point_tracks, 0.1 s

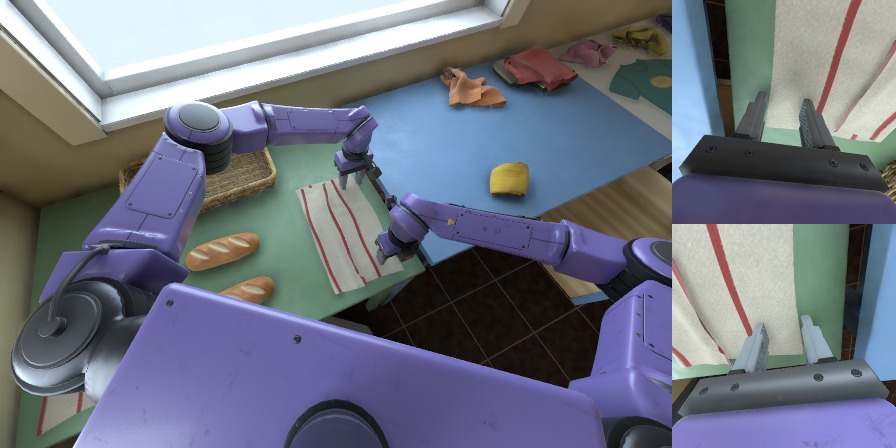R 142 82 659, -3 47 88, 92 -33 21, 44. L 45 -130 768, -3 47 88, -92 33 -21, 43. Base. Head 14 63. Camera 1427, 0 -46 -89
0: (400.8, 234.8, 0.553)
1: (378.1, 258.4, 0.652)
2: (399.3, 249.9, 0.666)
10: (353.4, 152.9, 0.661)
11: (340.4, 183.8, 0.761)
12: (359.0, 177.8, 0.774)
base: (0.000, 0.000, 0.000)
head: (0.248, 1.099)

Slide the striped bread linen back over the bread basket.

0: (400.5, 235.3, 0.555)
1: (379.0, 258.4, 0.655)
2: (397.8, 250.8, 0.667)
10: (353.7, 153.6, 0.663)
11: (341.1, 184.0, 0.763)
12: (358.0, 178.6, 0.775)
head: (0.247, 1.098)
